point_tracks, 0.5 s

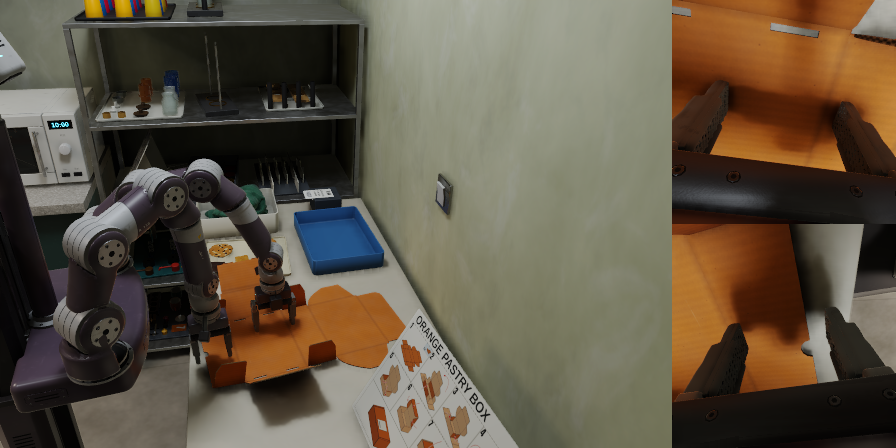R -317 335 1377, 1 87 49, -95 17 -28, 70. L -178 284 1534, -2 88 48, 94 -15 30, 94. Base. Camera 1803, 2 -88 -48
0: (206.4, 315.9, 1.319)
1: (229.9, 348.5, 1.390)
2: (194.8, 356.7, 1.365)
10: (271.6, 287.4, 1.476)
11: (292.4, 317.5, 1.551)
12: (253.8, 325.5, 1.517)
base: (0.000, 0.000, 0.000)

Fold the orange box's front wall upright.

0: (208.9, 322.4, 1.328)
1: (232.2, 353.7, 1.400)
2: (197.6, 362.9, 1.373)
10: (271.1, 289.3, 1.479)
11: (291.9, 319.3, 1.553)
12: (253.3, 327.4, 1.519)
